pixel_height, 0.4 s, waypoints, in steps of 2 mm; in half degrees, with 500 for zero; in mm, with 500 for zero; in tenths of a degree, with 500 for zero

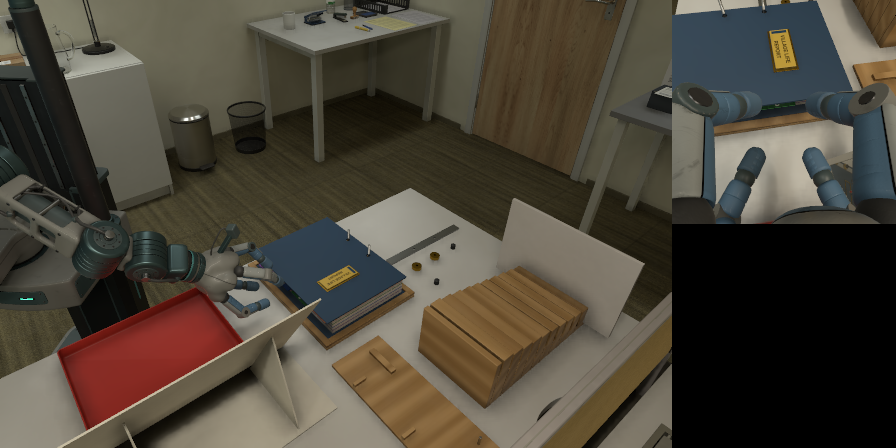R -158 711 757, 69 61 38, -4 56 -83, 61, tips 0 -40 157, 40 0 157, 0 40 158, -40 0 158. Base. Camera 1597, 0 59 81, 100 1 0

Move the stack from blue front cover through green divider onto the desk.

R273285436509483486500t500500500i500500500m500500500r501500500 B500500500
